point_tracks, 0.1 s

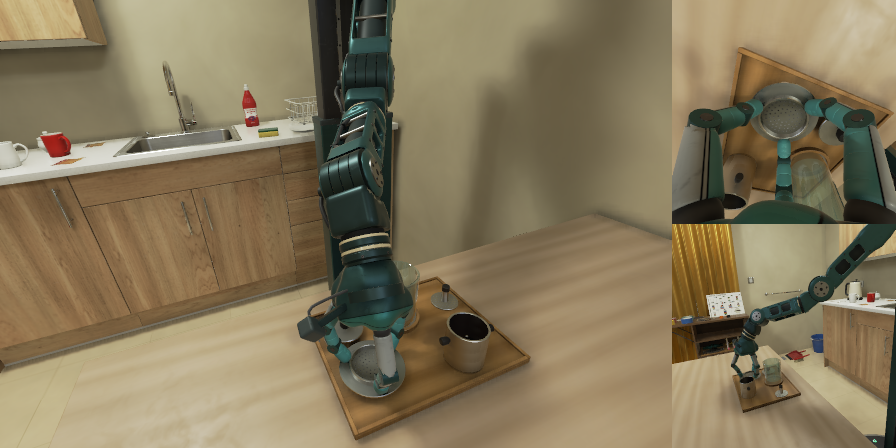R 48 184 428, 6 89 45, -21 -43 88, 59, tips 0 -37 152, 32 18 152, -33 19 152. Base. Camera 393, -6 -89 -45
0: (369.2, 287.4, 0.374)
1: (380.1, 382.7, 0.393)
2: (362.0, 336.0, 0.462)
3: (0.000, -0.037, 0.152)
4: (0.032, 0.018, 0.152)
5: (-0.033, 0.019, 0.152)
base: (0.000, 0.000, 0.000)

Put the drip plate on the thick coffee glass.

0: (369.6, 285.8, 0.373)
1: (378.6, 376.0, 0.399)
2: (363.8, 338.6, 0.455)
3: (0.000, -0.033, 0.152)
4: (0.026, 0.015, 0.151)
5: (-0.027, 0.016, 0.151)
